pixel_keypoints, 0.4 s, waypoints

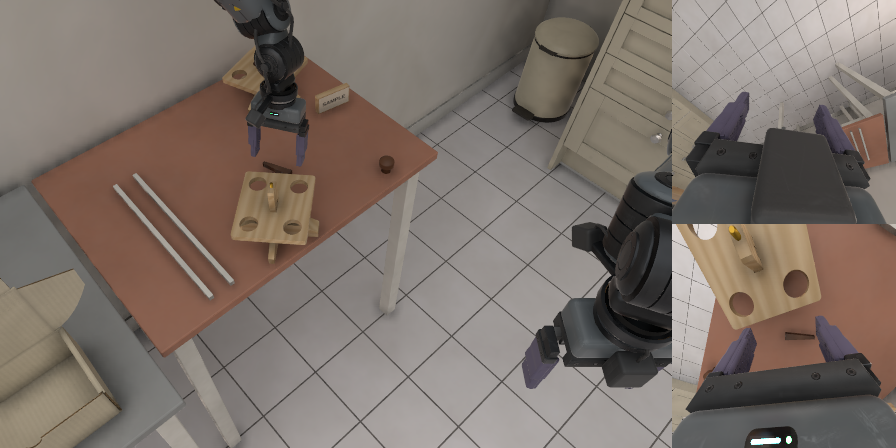R -117 -143 1117, -8 72 69, -97 -22 11, 84. L 261 158 593, 0 59 81, -100 0 0, 94. Base. Camera 935, 0 -59 -81

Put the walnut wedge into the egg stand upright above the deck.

R454302617465393578424370591 L789644500 B500500500
